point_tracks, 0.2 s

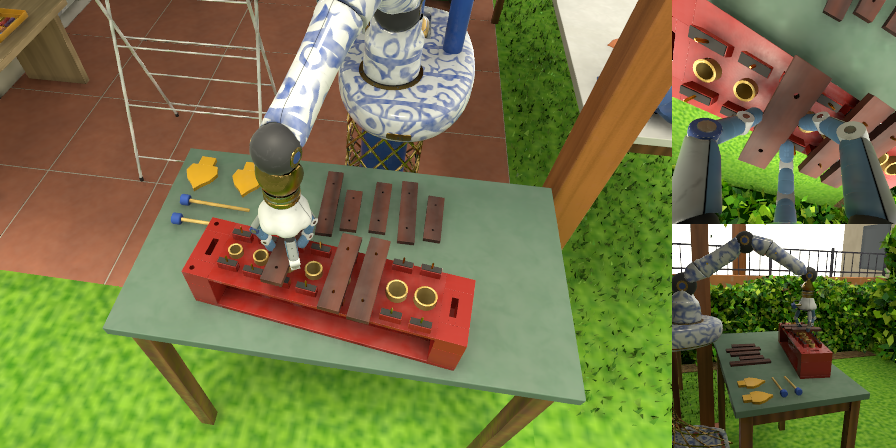R -86 47 874, 0 61 79, 96 22 -17, 42, tips 0 -36 147, 21 16 145, -20 16 145. Base. Camera 901, 0 -61 -79
0: (282.9, 206.9, 0.779)
1: (272.8, 244.6, 0.879)
2: (304.5, 252.4, 0.868)
3: (0.000, -0.036, 0.147)
4: (0.021, 0.016, 0.145)
5: (-0.020, 0.016, 0.145)
base: (0.000, 0.000, 0.000)

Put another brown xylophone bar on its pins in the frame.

0: (284.3, 209.5, 0.783)
1: (277.7, 247.1, 0.882)
2: (301.8, 253.0, 0.874)
3: (0.000, -0.024, 0.143)
4: (0.016, 0.009, 0.143)
5: (-0.016, 0.009, 0.142)
